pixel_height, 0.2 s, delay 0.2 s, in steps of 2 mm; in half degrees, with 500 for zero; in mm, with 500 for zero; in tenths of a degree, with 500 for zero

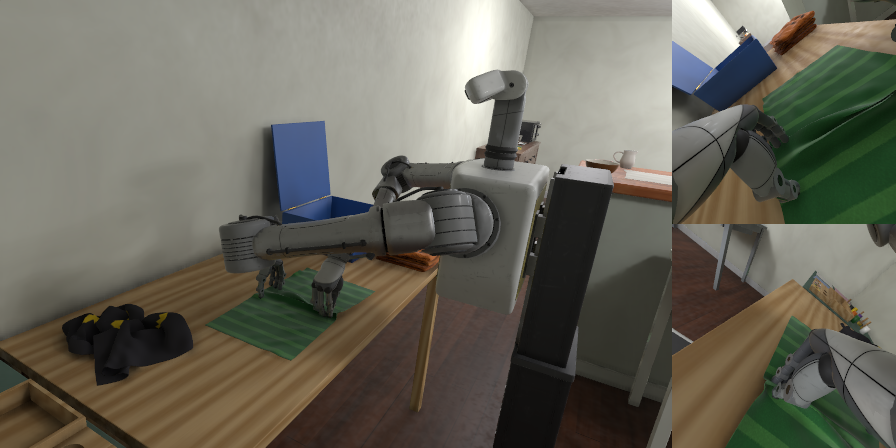R 22 627 1133, -1 100 -1, -49 -1 -87, 0, tips 16 38 135, 25 52 135, 8 55 137, -11 52 132. L -157 628 1250, 1 100 1, -49 1 -87, 61, tips 12 -12 134, 25 -89 136, 7 -89 135, -11 -90 132. Base. Camera 1426, 2 31 95, 100 -7 0

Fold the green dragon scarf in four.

R327311398500500500500t507547475i493476487m497484491r500500500 L270289397500500500499t500498500i500502500m500501500r500501500 B500500500
